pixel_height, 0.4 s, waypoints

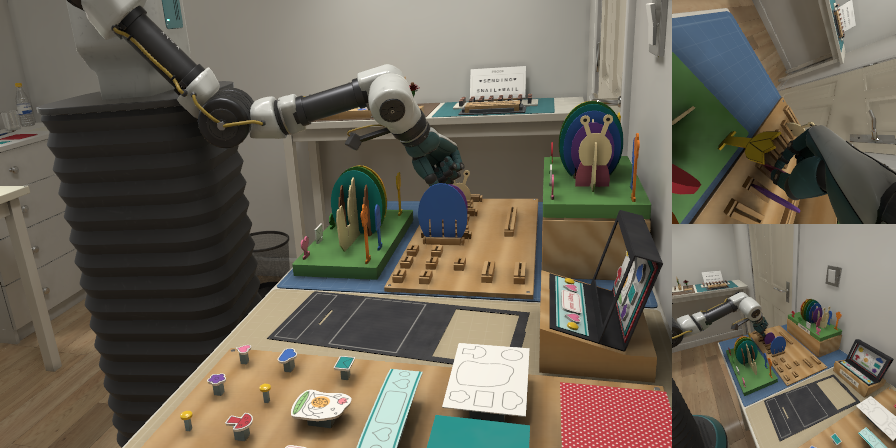R 180 342 1126, 37 87 -32, 37 17 91, 0, tips 20 40 124, 21 53 124, 6 40 64, -10 38 59, -21 37 54. Base. Camera 383, -3 31 95, 100 9 0

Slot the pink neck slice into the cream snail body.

R446184069t500509497i500492496m500499501r500500500l500500501 B500500500
